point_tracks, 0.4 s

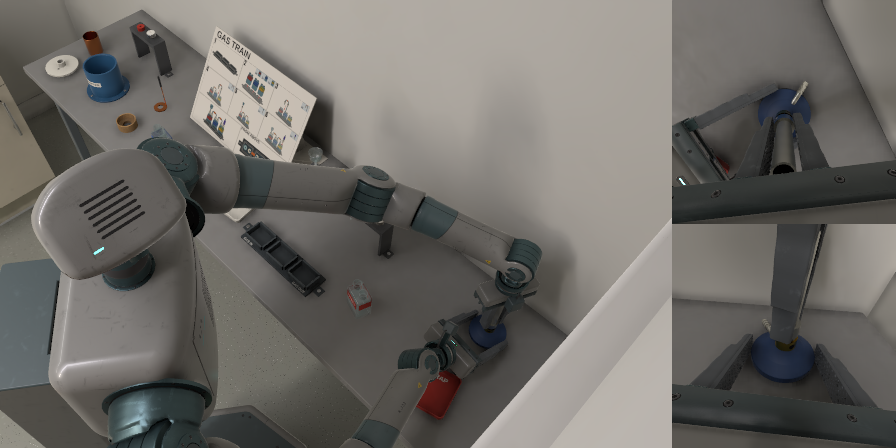R 364 256 1483, 73 -18 66, 59 65 -47, 89. L 368 226 1450, -2 59 81, 94 -27 22, 28. Base. Camera 2207, 1 -59 -81
0: (456.3, 344.6, 1.403)
1: (470.4, 312.8, 1.508)
2: (502.4, 346.1, 1.457)
10: (503.4, 293.6, 1.353)
11: (500.0, 315.8, 1.456)
12: (482.1, 322.0, 1.445)
base: (0.000, 0.000, 0.000)

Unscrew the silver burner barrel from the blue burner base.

0: (456.0, 344.5, 1.404)
1: (471.2, 314.3, 1.507)
2: (500.3, 344.5, 1.461)
10: (504.3, 293.9, 1.352)
11: (491.8, 315.5, 1.455)
12: (492.4, 323.1, 1.443)
base: (0.000, 0.000, -0.001)
